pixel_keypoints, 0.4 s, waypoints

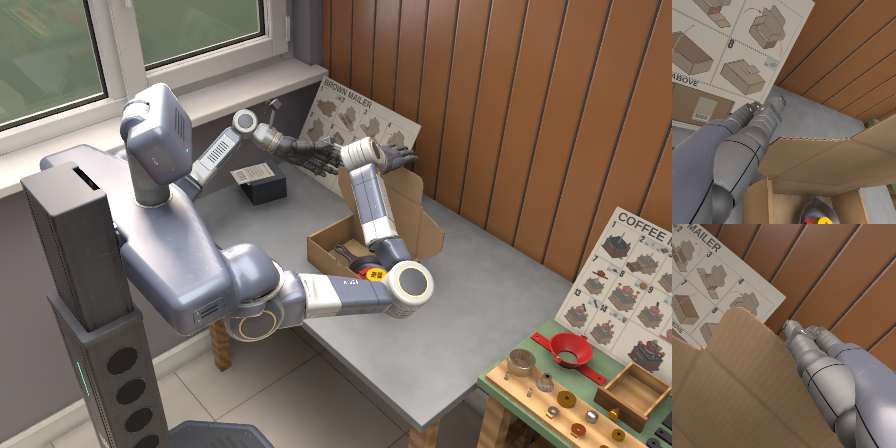R 108 -105 1613, 5 59 81, 52 -71 48, 29, tips 55 104 74, 26 143 97, 4 153 102, -18 145 98, -40 123 85. L -43 -137 1752, 54 74 -40, -70 14 -70, 29, tips 56 -104 74, 27 -143 97, 4 -153 102, -17 -142 101, -40 -123 85. Base. Camera 1175, 1 -79 -61

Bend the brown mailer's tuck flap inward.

R544385499538447498549423500t501500500i500500500r500500500l499500500 L486387508505426501521425504t500499500i500500500m500499499r500497496l500500500 B500500500
